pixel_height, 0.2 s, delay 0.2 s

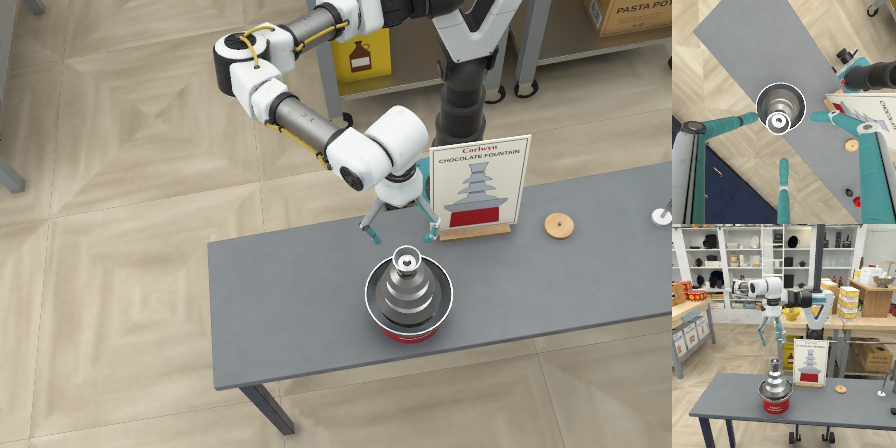R 0 1115 595, 0 100 0, 87 0 49, 90, tips 0 -51 199, 45 26 199, -44 26 200. Base. Camera 1519, -10 87 48, 99 11 0

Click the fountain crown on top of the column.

done
